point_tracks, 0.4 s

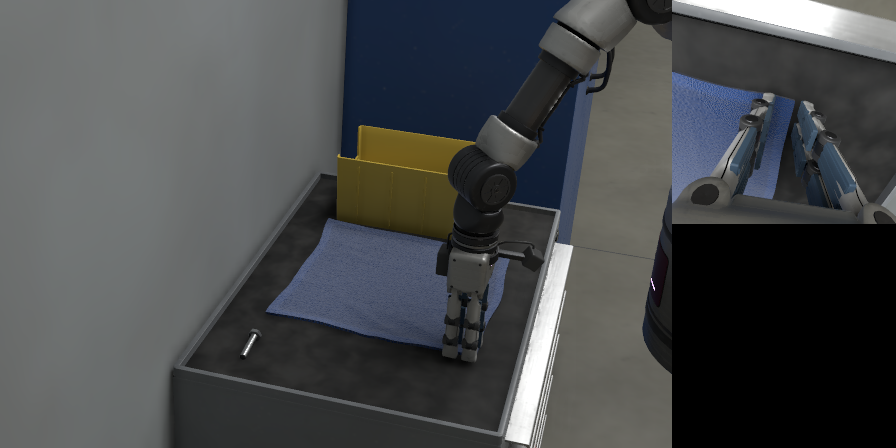R 184 166 1612, -4 88 47, -31 43 -84, 28. Camera 918, 4 -88 -47
0: (470.8, 266.0, 1.556)
1: (466.0, 329.5, 1.632)
2: (458.9, 346.7, 1.592)

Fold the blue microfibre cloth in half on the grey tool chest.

0: (472.1, 264.9, 1.565)
1: (465.5, 332.9, 1.630)
2: (462.5, 340.1, 1.613)
